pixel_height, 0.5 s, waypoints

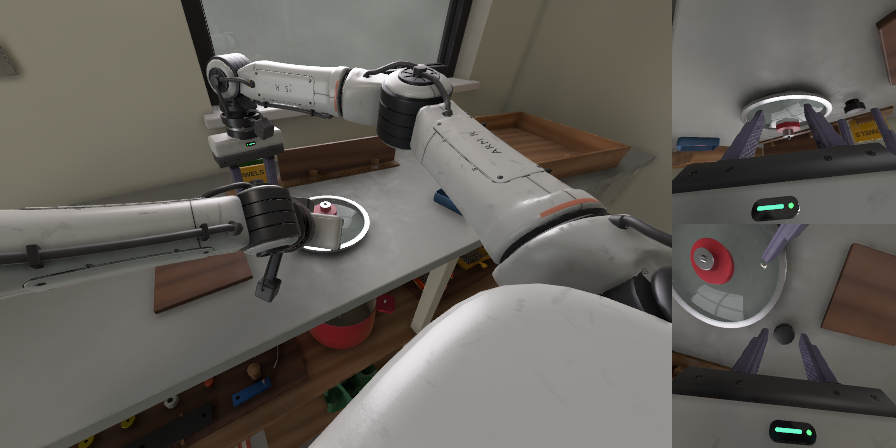R -173 333 479, 0 100 0, -83 0 -55, 55. L -38 340 387, 14 69 71, -98 0 19, 70. Camera 377, 0 63 77, 100 0 0

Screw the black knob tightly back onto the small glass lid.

R262211022500500500500 L317237026497500500500
